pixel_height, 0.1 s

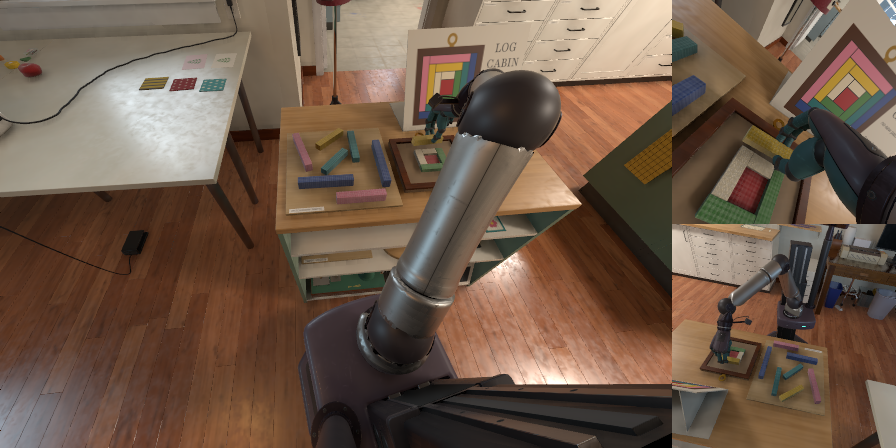R 313 492 672, -1 100 0, -13 0 99, 19, tips 15 30 124, 23 64 125, 7 64 125, -10 43 56, -22 41 51. Base. Camera 559, 0 83 55, 100 0 0

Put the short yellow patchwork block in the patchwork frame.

R432137058500504499485t501511497i500495498m500494498r500500500l501499500
